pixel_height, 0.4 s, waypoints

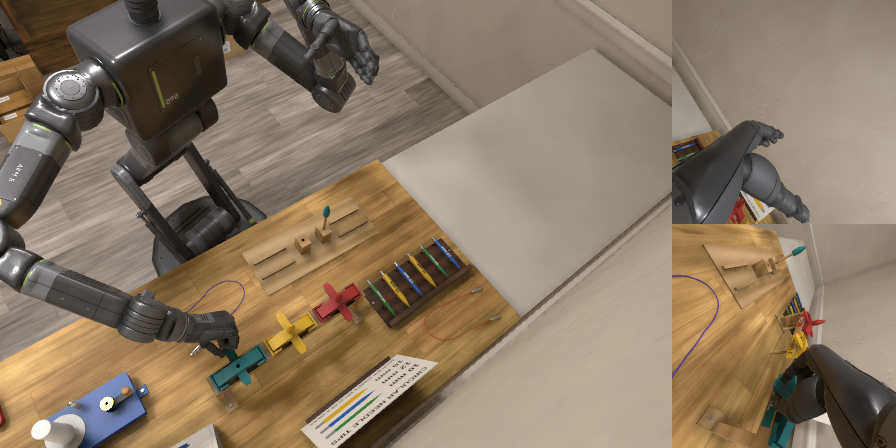R -138 1003 247, 31 86 -41, 81 -2 59, 7, tips 16 31 124, 16 61 125, 7 45 62, -11 43 56, -22 42 51. L 66 552 664, -13 -1 -99, -99 -4 13, 96, tips 15 12 123, 21 -106 124, 4 -106 125, -13 -107 122, -28 -104 102. Base. Camera 1142, 9 86 50, 99 -10 0

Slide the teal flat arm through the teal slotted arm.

R229351139500500500493t501514496i502486495m500500500r500499500l501499500 L340061590500500500500 B500500500
